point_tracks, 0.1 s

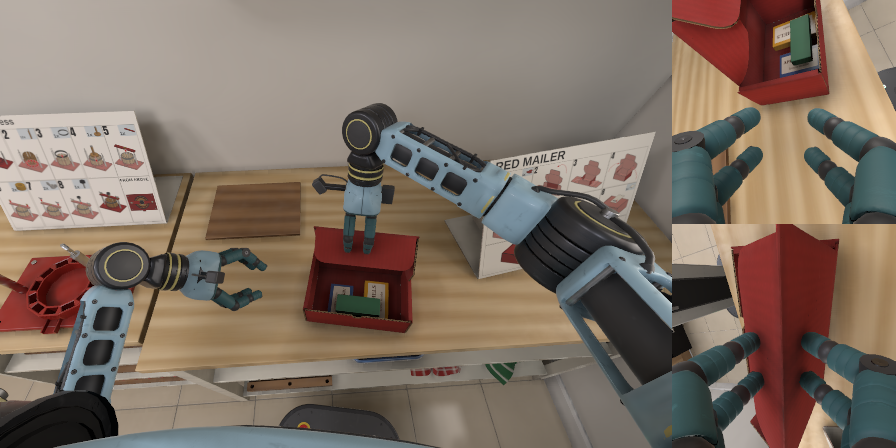R 45 30 588, -4 80 59, 12 -59 80, 31, tips 19 -26 130, 19 21 130, -19 21 130, -19 -25 130. L -164 109 580, 68 22 70, -12 98 -19, 36, tips 18 26 131, 19 -26 131, -19 -26 131, -19 26 131. Base. Head 6 54. Camera 688, 0 -59 -81
0: (363.1, 185.0, 0.517)
1: (356.6, 246.2, 0.568)
2: (358.2, 230.3, 0.609)
3: (0.019, -0.026, 0.130)
4: (0.019, 0.021, 0.130)
5: (-0.019, 0.021, 0.130)
6: (-0.019, -0.025, 0.130)
10: (189.0, 272.6, 0.496)
11: (249.2, 293.1, 0.575)
12: (254.1, 264.4, 0.586)
13: (0.018, 0.026, 0.131)
14: (0.019, -0.026, 0.131)
15: (-0.019, -0.026, 0.131)
16: (-0.019, 0.026, 0.131)
base: (0.000, 0.000, 0.000)
head: (0.102, 0.940)

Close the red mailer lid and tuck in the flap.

0: (362.1, 198.1, 0.505)
1: (356.2, 254.1, 0.571)
2: (357.9, 236.4, 0.605)
3: (0.019, -0.024, 0.130)
4: (0.019, 0.020, 0.130)
5: (-0.019, 0.019, 0.130)
6: (-0.019, -0.021, 0.130)
10: (189.1, 272.5, 0.497)
11: (249.3, 293.1, 0.575)
12: (254.2, 264.3, 0.586)
14: (0.019, -0.027, 0.131)
